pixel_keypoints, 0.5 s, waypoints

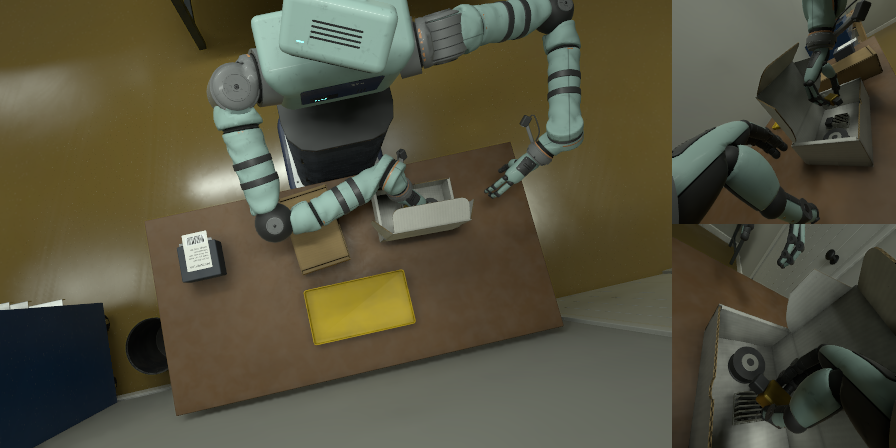R 205 -52 1188, -2 13 99, 83 56 -5, 19, tips 13 21 104, 18 53 106, 3 53 105. L 422 -114 1148, -30 21 93, 55 -76 35, 66, tips 13 0 104, 18 -78 105, 3 -78 105. Base. Camera 1975, 0 -14 -99

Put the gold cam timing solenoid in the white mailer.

R580465541568474537575480537t502522493i499486495m500493497 L689412500663418499652450501t500500500i500500500m500500500 B500500500
